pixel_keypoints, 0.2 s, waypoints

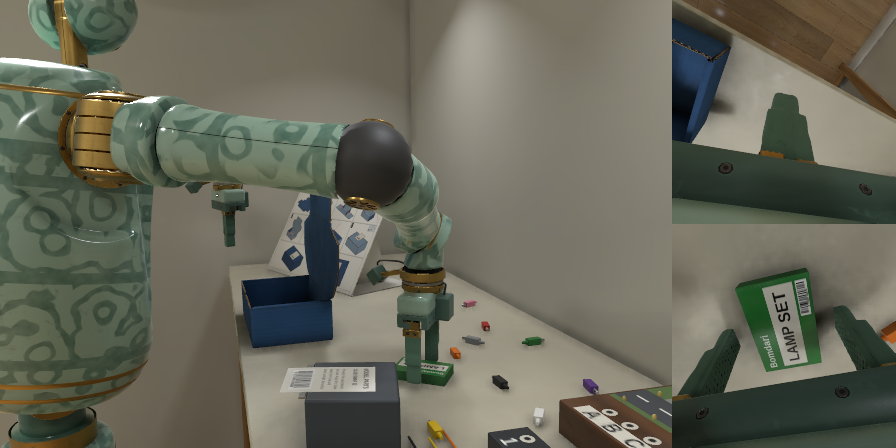R 136 218 910, 3 99 14, 42 -14 90, 86. L -244 40 1340, 2 99 13, -46 -11 88, 0. Base. Camera 1165, -3 -99 -14

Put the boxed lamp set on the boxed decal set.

R585600500575731500595694500 L391447500392523502395525498
